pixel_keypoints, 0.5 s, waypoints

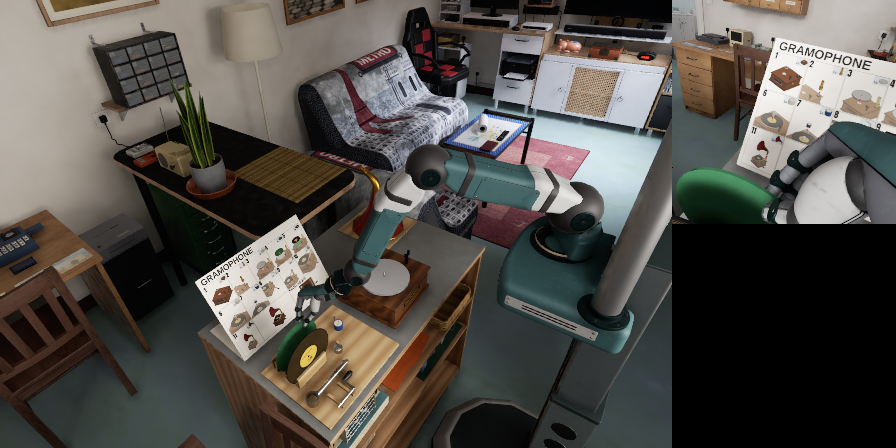R -95 283 1186, -27 94 21, -77 -34 54, 0, tips 15 40 124, 24 52 125, 7 52 125. Base. Camera 1107, -7 -79 -60

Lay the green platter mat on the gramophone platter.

R487551488478610489473605489t504530484i496486493m497485490 B500500500
